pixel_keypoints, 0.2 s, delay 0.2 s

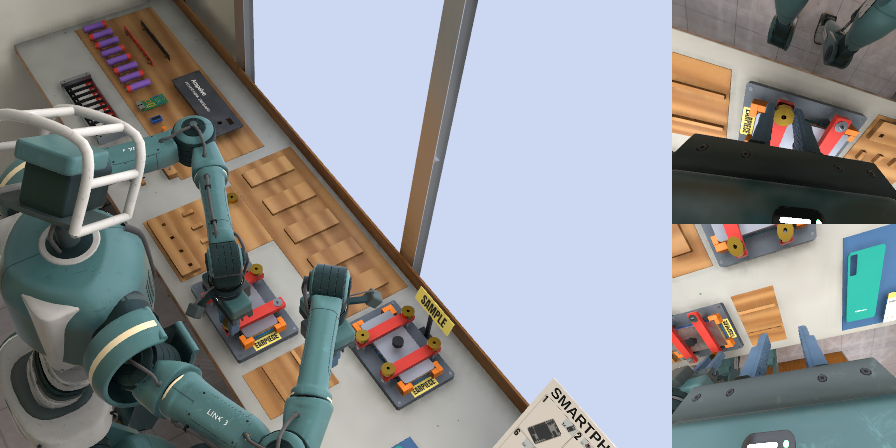R -20 232 1597, -5 64 76, 54 66 -52, 40. L -216 199 1774, -6 64 77, -60 -63 49, 25. Base. Camera 1545, 5 -64 -77

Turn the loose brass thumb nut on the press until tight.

R491633500 L391594501397634502390657500
